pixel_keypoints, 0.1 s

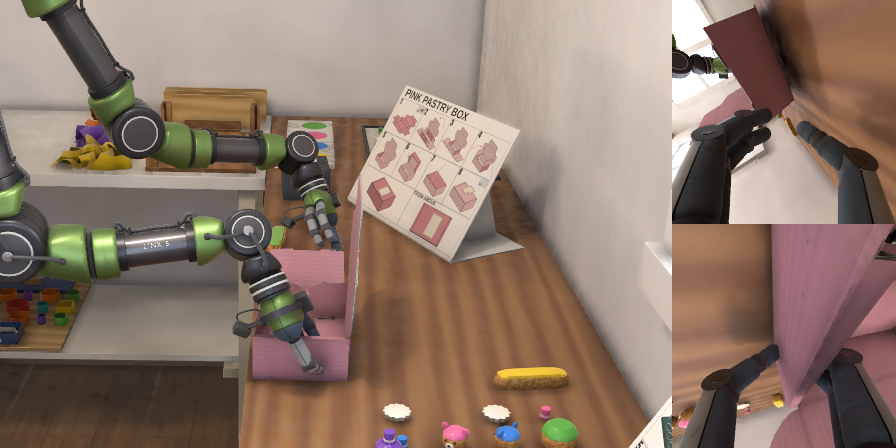R -32 217 1659, 42 72 55, -13 -56 82, 4, tips 0 -12 144, 12 10 145, -12 9 145. L -12 41 2018, 17 63 -76, 44 64 63, 26, tips 0 22 145, 12 -21 146, -12 -21 147. Base. Camera 1690, 3 -93 -36

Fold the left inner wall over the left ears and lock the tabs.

R445629500480710502478698499t500517492i500489496m500482491 L483495503498564504487539502t500501500i500499500m500500499 B500500500
